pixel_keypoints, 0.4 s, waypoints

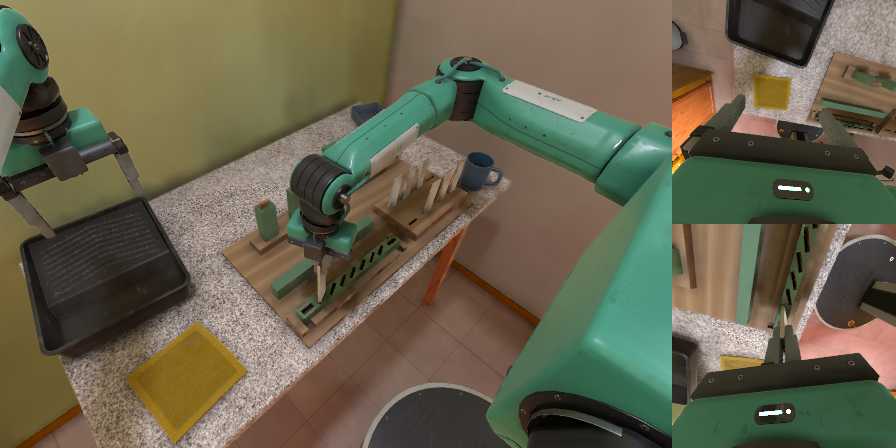R -27 82 663, -3 67 74, 94 26 -20, 4. L -340 -27 485, -3 68 74, 69 -52 50, 110. Camera 701, 3 -68 -74

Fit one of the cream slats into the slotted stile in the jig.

R486509523481567519490572521 L207358500303439500206507500
